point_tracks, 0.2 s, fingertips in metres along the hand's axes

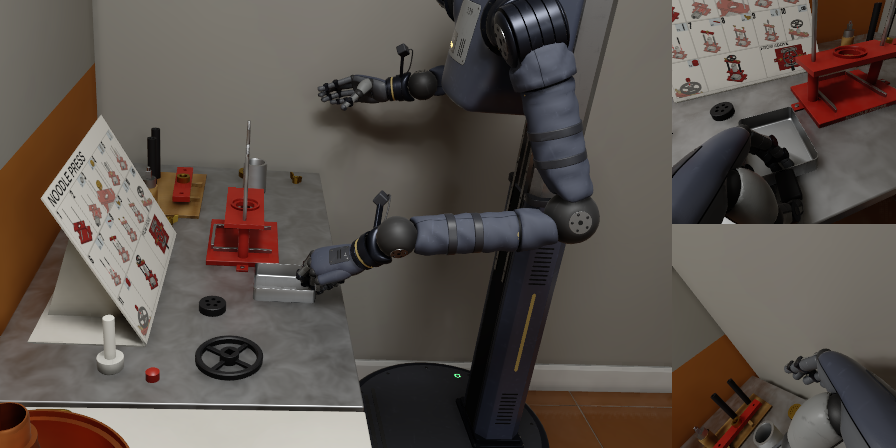R -6 -313 1811, -85 46 -26, -48 -47 74, 96, tips 15 -12 123, 21 106 124, 4 106 125, -13 107 122, -28 104 102. L -24 111 1435, -14 56 81, 99 8 12, 32, tips 15 -24 124, 24 -70 125, 6 -70 125, -10 -40 63, -21 -39 57. Base. Camera 738, 9 -90 -42
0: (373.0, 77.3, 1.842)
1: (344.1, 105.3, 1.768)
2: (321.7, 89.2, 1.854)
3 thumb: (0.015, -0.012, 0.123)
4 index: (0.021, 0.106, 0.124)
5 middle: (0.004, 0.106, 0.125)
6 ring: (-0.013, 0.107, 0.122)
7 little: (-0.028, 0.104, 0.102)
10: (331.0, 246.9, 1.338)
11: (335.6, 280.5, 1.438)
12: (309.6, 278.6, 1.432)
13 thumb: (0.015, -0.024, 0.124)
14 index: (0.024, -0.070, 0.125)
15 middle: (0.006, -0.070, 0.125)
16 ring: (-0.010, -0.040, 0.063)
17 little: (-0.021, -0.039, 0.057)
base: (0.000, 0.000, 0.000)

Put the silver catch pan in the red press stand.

0: (373.1, 77.3, 1.842)
1: (344.1, 105.3, 1.768)
2: (321.7, 89.2, 1.854)
10: (332.0, 240.4, 1.333)
11: (332.6, 274.2, 1.433)
12: (314.2, 272.8, 1.429)
13 thumb: (0.020, -0.066, 0.105)
14 index: (0.021, -0.046, 0.117)
15 middle: (0.006, -0.049, 0.116)
16 ring: (-0.010, -0.040, 0.061)
17 little: (-0.020, -0.040, 0.055)
